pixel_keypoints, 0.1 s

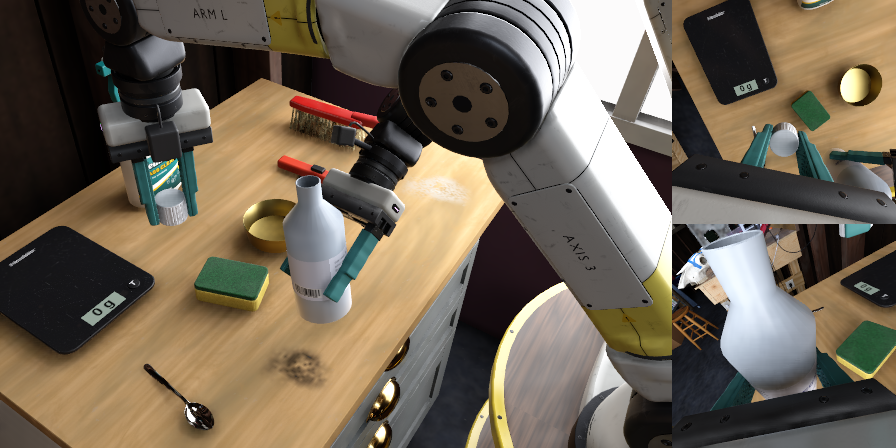R -31 70 808, -52 84 -14, -72 -34 61, 71. L -202 -20 760, -4 75 66, 91 -25 33, 35. Camera 694, 4 -75 -66

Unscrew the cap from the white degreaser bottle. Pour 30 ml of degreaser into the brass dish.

R515444538486564530453541536 L321350500344471492328477508
